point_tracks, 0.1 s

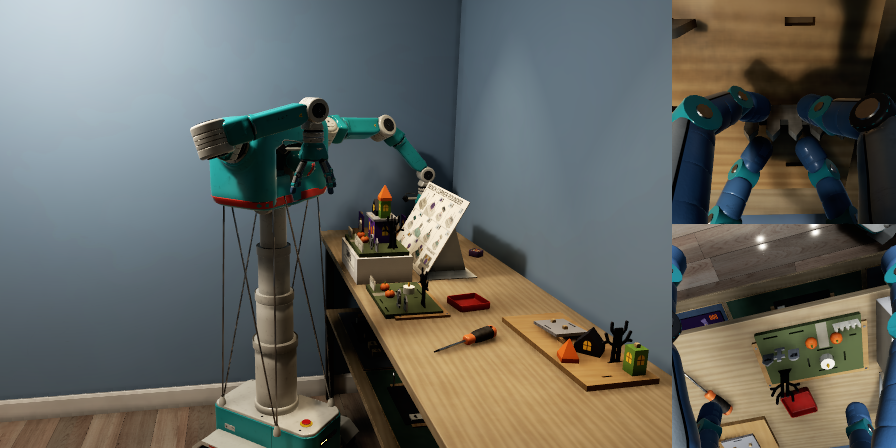R -62 -105 1707, 0 97 24, 76 -16 64, 126, tips 0 -73 123, 72 0 123, 0 72 123, -72 0 123. L 389 -11 2688, -1 97 25, -81 -15 57, 26, tips 0 20 123, 20 0 123, 0 -19 123, -20 0 123. Base. Camera 658, 0 -97 -23
0: (312.5, 143.1, 1.679)
1: (292.2, 188.8, 1.661)
2: (332.5, 182.8, 1.754)
3: (0.000, -0.073, 0.123)
4: (0.072, 0.000, 0.123)
5: (0.000, 0.072, 0.123)
6: (-0.072, 0.000, 0.123)
10: (423.8, 194.1, 2.659)
11: (417.9, 219.8, 2.701)
12: (427.1, 221.3, 2.675)
13: (0.000, 0.020, 0.123)
14: (0.020, 0.000, 0.123)
15: (0.000, -0.019, 0.123)
16: (-0.020, 0.000, 0.123)
base: (0.000, 0.000, 0.000)

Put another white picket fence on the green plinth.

0: (312.6, 143.2, 1.679)
1: (292.3, 188.9, 1.661)
2: (332.5, 182.8, 1.754)
10: (423.6, 195.0, 2.660)
11: (417.8, 220.6, 2.703)
12: (427.0, 222.2, 2.677)
15: (0.000, -0.020, 0.123)
